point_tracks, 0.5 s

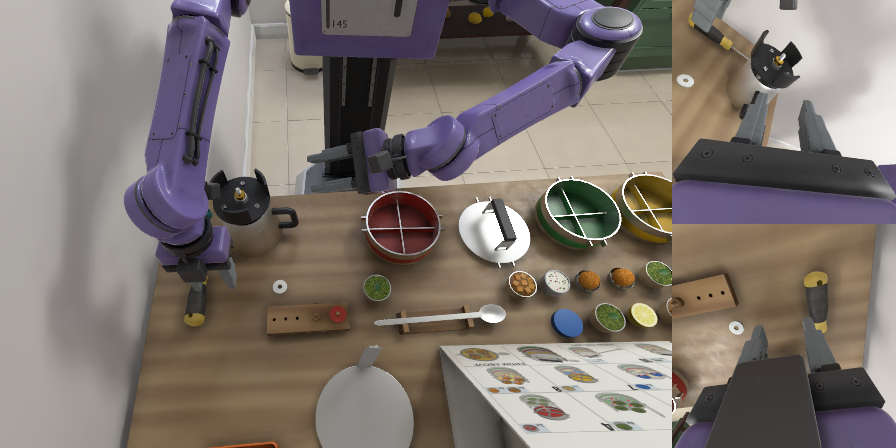R -207 95 609, 0 59 81, -100 4 -3, 46. L -30 -86 609, -91 12 39, -13 -99 1, 40. Base. Camera 674, 1 -50 -87
0: (190.6, 239.7, 0.513)
1: (233.3, 277.9, 0.610)
2: (194.0, 279.8, 0.608)
10: (385.8, 159.1, 0.562)
11: (315.3, 155.2, 0.609)
12: (319.7, 189.9, 0.608)
base: (0.000, 0.000, 0.000)

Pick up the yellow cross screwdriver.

0: (150.8, 241.1, 0.509)
1: (199.7, 282.7, 0.602)
2: (159.6, 285.9, 0.599)
10: (407.5, 127.9, 0.502)
11: (322.2, 103.2, 0.486)
12: (322.0, 144.1, 0.522)
